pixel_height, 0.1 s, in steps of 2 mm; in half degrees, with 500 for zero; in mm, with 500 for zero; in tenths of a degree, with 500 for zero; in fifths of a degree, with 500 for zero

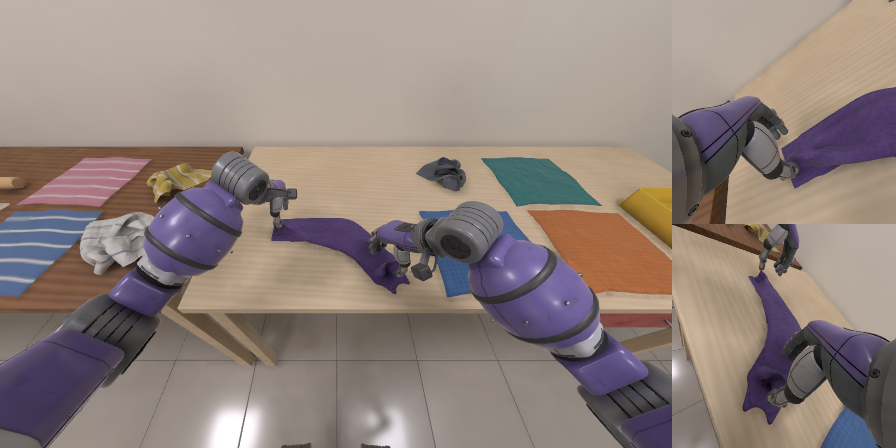R 118 442 285, 1 100 0, -57 0 82, 61, tips 15 9 125, 21 84 126, 4 85 125, -12 85 122. L -146 426 418, 0 100 1, 0 1 -100, 50, tips 14 -14 124, 21 -79 125, 4 -79 126, -13 -80 121. Base. Head 0 48. Camera 1290, 0 74 67, 100 0 0

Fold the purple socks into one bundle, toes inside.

R386262418500500500501t500499500i500500500m500500500r500500500 L280213432500500500501t500500500i500500500m500499500r500500500 B500500500
